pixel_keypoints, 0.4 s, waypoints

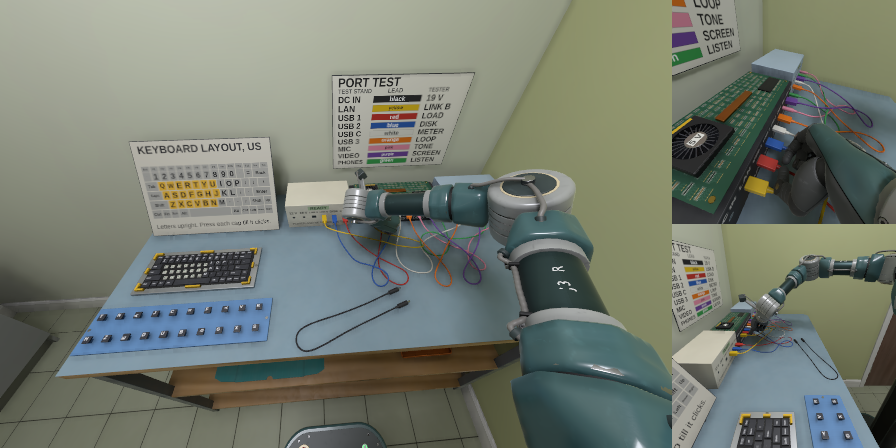R 149 -5 751, -4 29 96, 100 -1 4, 0, tips 18 38 106, 18 57 108, 6 43 74, -10 40 67, -21 39 59. Base. Head -4 45. Camera 572, 0 -70 -71

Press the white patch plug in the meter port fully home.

R552478509538496507547496508t500500500i500500500m500500500r500500500l501500499
